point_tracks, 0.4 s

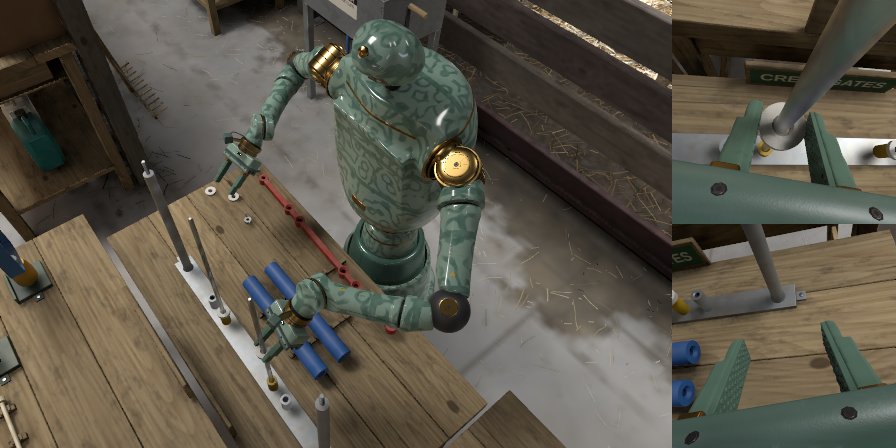R -336 -119 1590, -57 81 17, -69 -58 43, 60. L -172 299 1244, -61 70 37, -48 -70 52, 36. Base. Camera 1443, 1 -59 -81
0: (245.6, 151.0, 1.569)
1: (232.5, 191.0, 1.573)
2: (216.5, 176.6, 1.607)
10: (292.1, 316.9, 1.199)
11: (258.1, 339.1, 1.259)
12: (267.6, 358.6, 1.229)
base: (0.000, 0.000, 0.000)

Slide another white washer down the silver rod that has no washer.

0: (245.6, 151.0, 1.569)
1: (232.4, 191.0, 1.573)
2: (216.5, 176.5, 1.607)
10: (294.7, 336.3, 1.282)
11: (265.5, 362.2, 1.332)
12: (268.7, 368.9, 1.321)
